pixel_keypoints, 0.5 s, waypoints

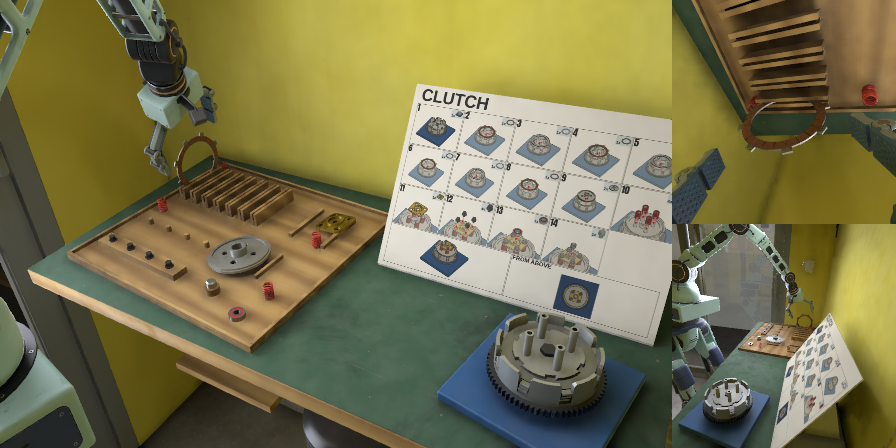R -288 -155 1173, -2 46 89, -51 76 -40, 134. Base. Camera 610, -6 -84 -54

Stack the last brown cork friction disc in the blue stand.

R354356537387369533341450535 B500500500
